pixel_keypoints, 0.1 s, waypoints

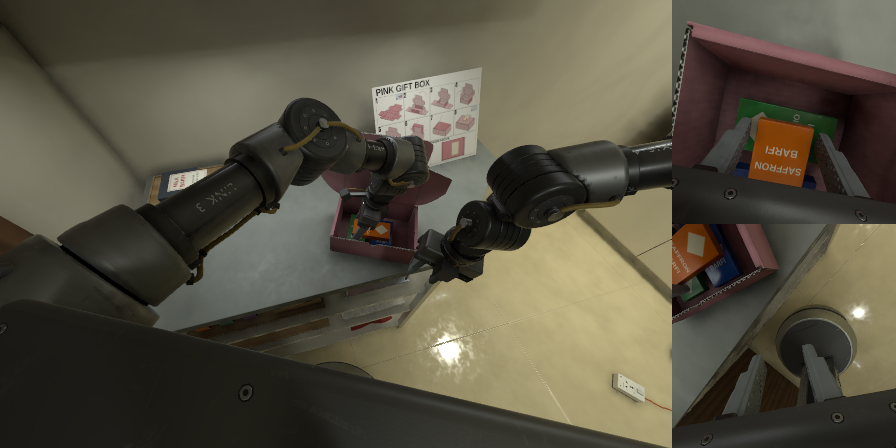R 192 108 550, -19 50 84, 90 43 -5, 40. L 68 5 750, -27 52 81, 20 -80 57, 67. Base. Head 11 54. Camera 653, 0 -58 -81

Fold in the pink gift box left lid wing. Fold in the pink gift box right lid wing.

R620531503575559500600573504 L538460479524485472520509492 B500500501 E499500
